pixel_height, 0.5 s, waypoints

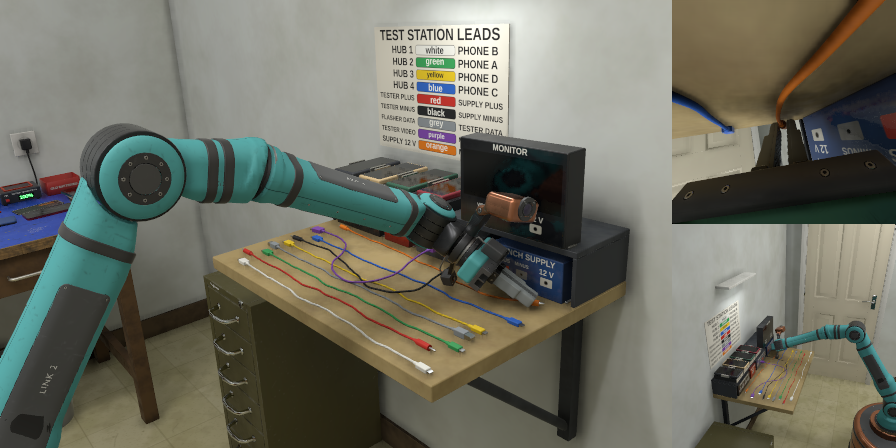R 302 515 1023, 72 54 -43, 51 0 86, 10. Camera 535, -2 33 94, 100 7 0

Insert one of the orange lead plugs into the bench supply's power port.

R539291071500494500491
